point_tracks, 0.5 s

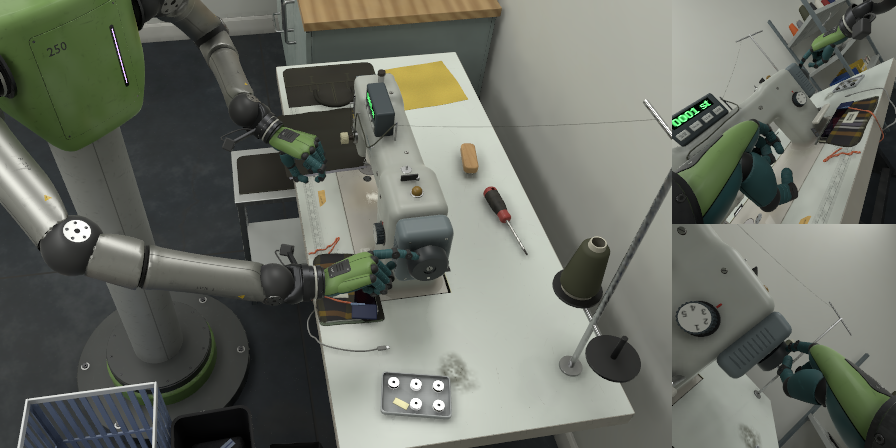R 102 117 1204, 76 47 45, 64 -68 -35, 0, tips 32 78 95, 29 120 117, 6 40 64, -10 37 59, -22 37 55. L -48 -92 1460, 43 77 46, -73 0 68, 12, tips 18 -28 107, 18 -66 108, 6 -44 74, -10 -40 66, -22 -39 59. Camera 1127, 1 -67 -74
0: (341.6, 257.5, 1.150)
1: (387.0, 290.3, 1.207)
2: (394.3, 283.2, 1.200)
3: (0.032, 0.078, 0.095)
4: (0.029, 0.120, 0.117)
5: (0.006, 0.040, 0.064)
6: (-0.010, 0.037, 0.059)
7: (-0.022, 0.037, 0.055)
10: (288.3, 136.9, 1.404)
11: (308.2, 182.1, 1.471)
12: (318.5, 181.5, 1.449)
13: (0.018, -0.028, 0.107)
14: (0.018, -0.066, 0.108)
15: (0.006, -0.044, 0.074)
16: (-0.010, -0.040, 0.066)
17: (-0.022, -0.039, 0.059)

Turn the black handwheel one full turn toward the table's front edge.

0: (326.5, 266.7, 1.167)
1: (376.2, 296.7, 1.218)
2: (382.6, 289.2, 1.210)
4: (0.029, 0.099, 0.124)
5: (0.005, 0.041, 0.063)
6: (-0.010, 0.038, 0.059)
10: (288.6, 137.1, 1.404)
11: (308.5, 182.3, 1.471)
12: (318.8, 181.7, 1.449)
13: (0.018, -0.027, 0.107)
17: (-0.021, -0.039, 0.059)
